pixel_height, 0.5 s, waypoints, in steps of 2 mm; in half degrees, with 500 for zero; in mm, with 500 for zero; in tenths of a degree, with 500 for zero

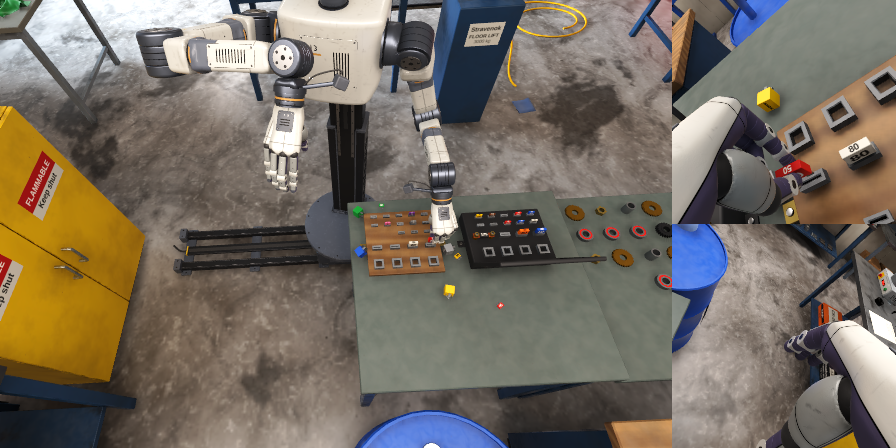R -111 639 524, 0 100 0, -22 0 -98, 96, tips 15 -12 123, 21 106 124, 4 106 125, -13 107 122, -28 104 102. L 277 1070 563, 1 100 -5, -10 5 99, 0, tips 15 -37 124, 17 -56 125, 6 -44 68, -10 -40 60, -21 -39 54. Base. Camera 2019, -3 86 50, 100 4 0

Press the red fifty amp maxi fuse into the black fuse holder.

R297165690 L433236478500500500501t501489496i502512496m500500495r499498496l500499498 B500500500
